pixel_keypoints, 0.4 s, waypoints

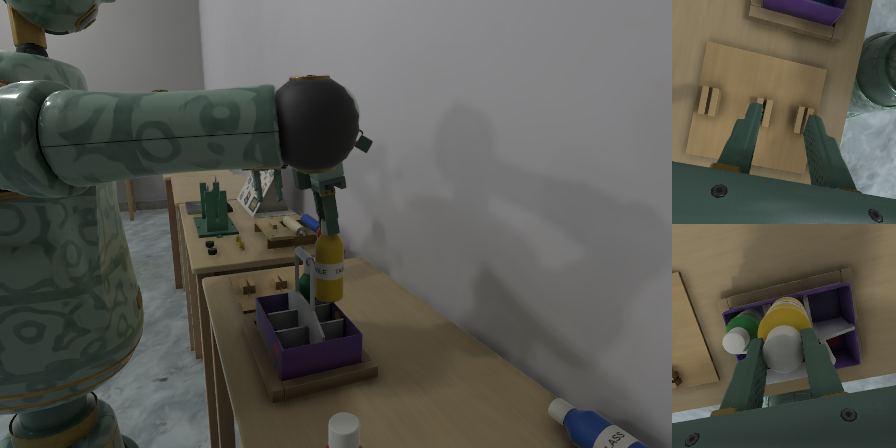R -13 2 747, 15 94 32, 37 24 -90, 29. L -160 -67 1001, 14 98 -13, -93 8 -37, 36. Base. Camera 438, 1 -97 -26

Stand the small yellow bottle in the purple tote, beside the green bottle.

R475435507481526504490536512 L427387499 B500500500
